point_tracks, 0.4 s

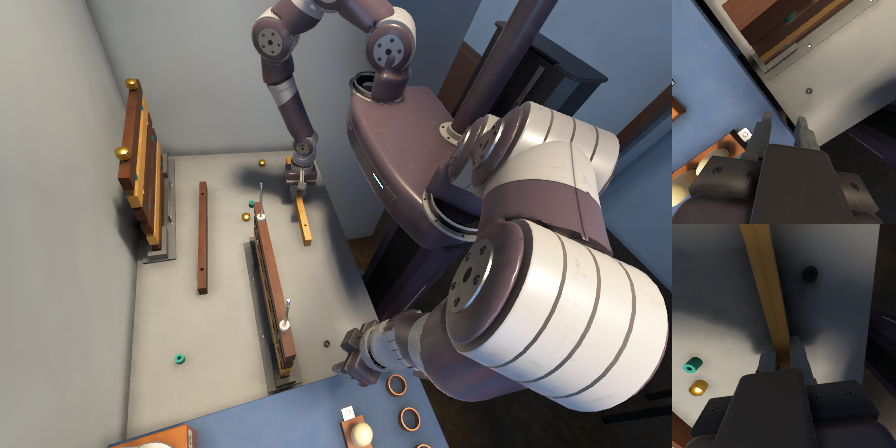R -131 -96 1048, -20 62 76, 95 -7 30, 20. L 19 270 614, -39 48 78, 46 -64 62, 35. Base. Camera 1522, 19 -62 -76
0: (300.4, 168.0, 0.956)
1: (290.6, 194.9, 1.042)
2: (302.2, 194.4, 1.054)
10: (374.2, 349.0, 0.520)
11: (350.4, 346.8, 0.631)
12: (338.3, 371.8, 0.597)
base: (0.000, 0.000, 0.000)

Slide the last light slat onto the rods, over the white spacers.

0: (301.1, 162.3, 0.939)
1: (294.0, 190.0, 1.028)
2: (300.0, 189.7, 1.034)
10: (374.3, 349.0, 0.520)
11: (350.5, 346.8, 0.631)
12: (338.4, 371.8, 0.597)
